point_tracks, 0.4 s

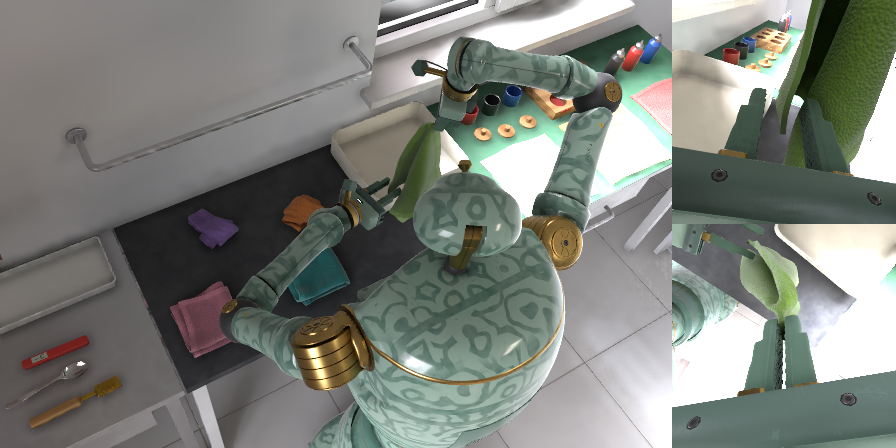R 223 -214 1378, -13 42 90, 20 -88 44, 5. L 133 -88 1573, 75 -47 46, 65 65 -40, 30. Base. Camera 1451, 6 -56 -83
0: (456.2, 88.2, 1.270)
1: (438.8, 127.0, 1.373)
2: (440.3, 117.7, 1.383)
10: (353.0, 209.3, 1.517)
11: (396.6, 193.3, 1.563)
12: (382.7, 180.5, 1.583)
base: (0.000, 0.000, 0.000)

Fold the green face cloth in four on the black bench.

0: (456.2, 88.1, 1.270)
1: (438.7, 127.4, 1.372)
2: (440.4, 117.2, 1.384)
10: (353.6, 208.8, 1.519)
11: (392.9, 188.9, 1.571)
12: (387.3, 183.7, 1.579)
